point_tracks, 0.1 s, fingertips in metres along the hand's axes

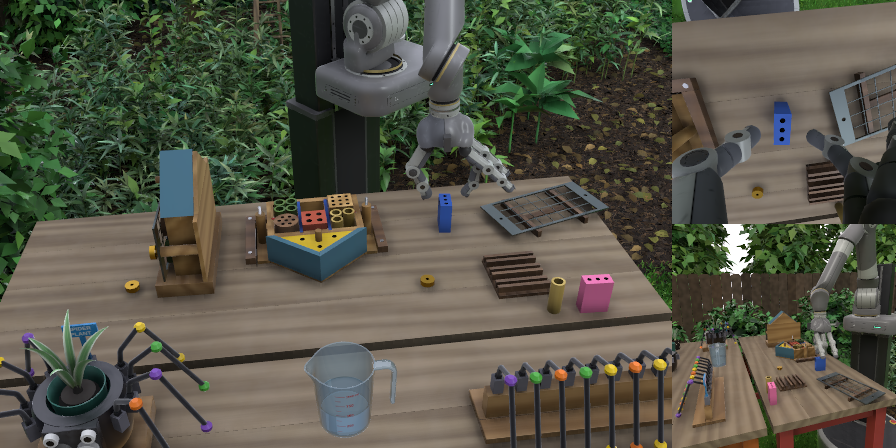R 232 -75 1473, 11 83 55, 99 -6 -10, 59, tips 0 -42 176, 30 124 157, 0 40 178, -30 125 157. Base. Camera 863, -4 -83 -56
0: (444.2, 136.1, 1.406)
1: (426.5, 188.5, 1.477)
2: (464.3, 186.0, 1.469)
3 thumb: (0.000, -0.042, 0.176)
4 index: (0.030, 0.124, 0.157)
5 middle: (0.000, 0.040, 0.178)
6 ring: (-0.030, 0.125, 0.157)
base: (0.000, 0.000, 0.000)

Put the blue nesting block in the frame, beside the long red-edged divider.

0: (443.6, 139.2, 1.411)
1: (428.2, 191.1, 1.481)
2: (461.5, 188.9, 1.473)
3 thumb: (0.000, -0.037, 0.176)
4 index: (0.030, 0.125, 0.157)
5 middle: (0.000, 0.035, 0.178)
6 ring: (-0.030, 0.124, 0.156)
